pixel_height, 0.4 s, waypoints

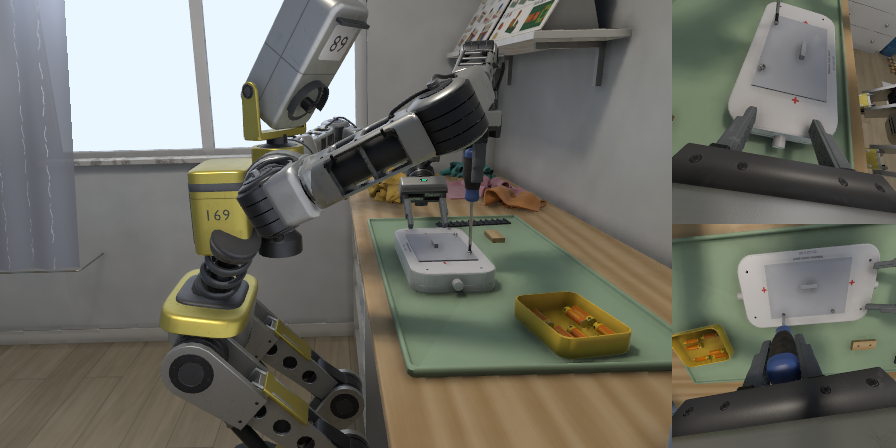R 256 172 946, 0 100 0, -16 0 99, 29. L 209 320 1145, 1 66 -75, -100 0 -2, 70. Base. Camera 383, -1 27 96, 100 2 0

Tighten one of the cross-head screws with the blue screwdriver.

R473175208500585501471 L426224055502501499500 B500500500
